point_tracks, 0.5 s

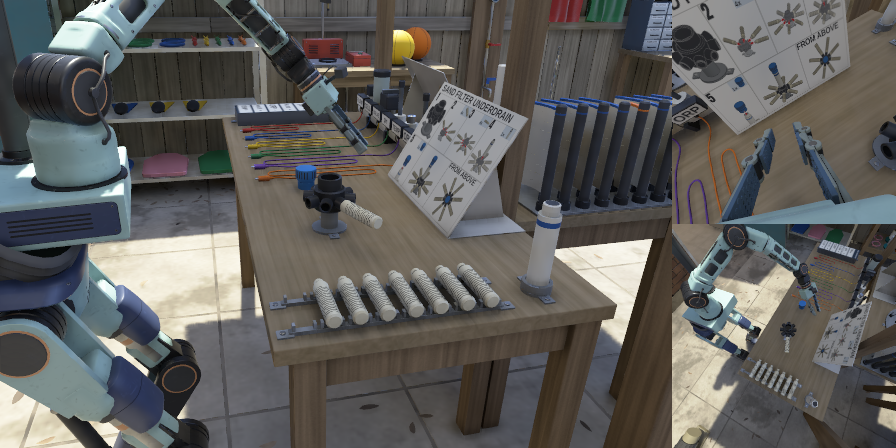R 58 -206 1389, 63 73 28, -9 42 -90, 34. Base. Camera 534, 2 -91 -42
0: (328.1, 104.5, 1.355)
1: (358.5, 138.7, 1.413)
2: (357.4, 144.9, 1.364)
base: (0.000, 0.000, 0.000)

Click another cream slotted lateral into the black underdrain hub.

0: (334.4, 109.8, 1.327)
1: (366.0, 144.6, 1.381)
2: (364.2, 151.0, 1.332)
